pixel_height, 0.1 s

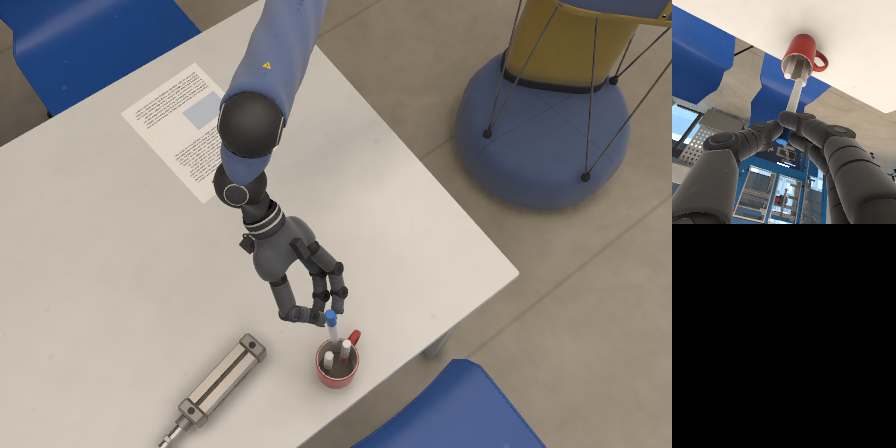R 15 1141 335, 46 73 -51, 56 21 80, 0, tips 0 -13 176, 15 2 175, -15 17 179. Camera 1421, 3 92 39, 100 -3 0

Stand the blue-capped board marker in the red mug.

R322312277500501500499t500510496i500498499m500484494
